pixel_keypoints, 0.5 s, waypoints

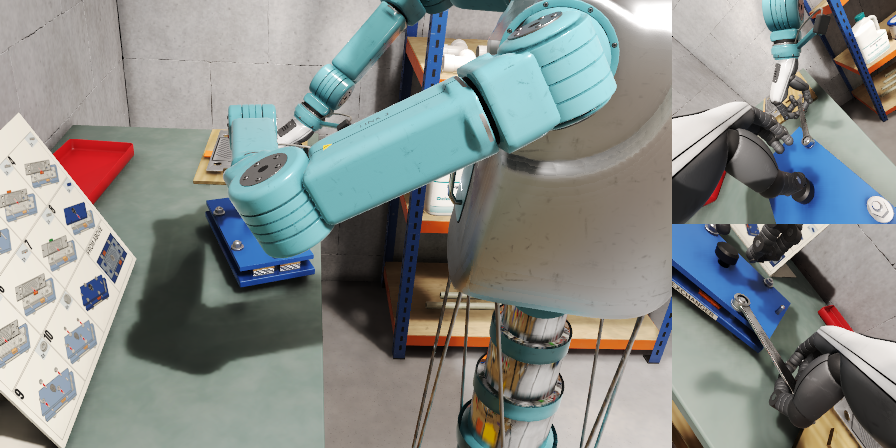R -112 -76 1347, -5 87 49, -95 11 -30, 0, tips 18 39 106, 19 51 107, 7 44 68. L -127 -56 1166, -2 77 64, 17 64 -75, 39, tips 15 -20 124, 24 -74 126, 6 -74 125. Base. Camera 635, 5 -87 -49

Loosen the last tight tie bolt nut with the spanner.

R444359500450442501438444499t500503499i500499500m499500500 L431354533445449538423433520t500500500i500500500m500501500 B500500500
